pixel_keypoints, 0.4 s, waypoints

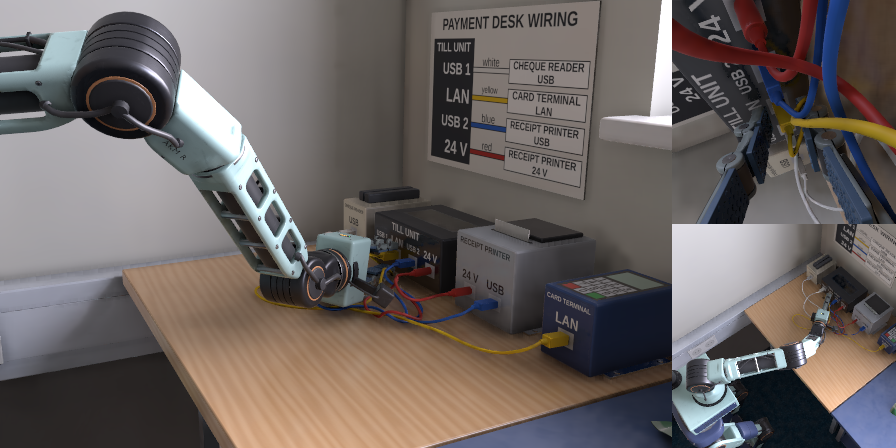R 79 55 1166, 48 -6 88, -13 98 13, 27. Camera 372, 0 -97 -24

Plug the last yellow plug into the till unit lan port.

R508562486544528487540571488
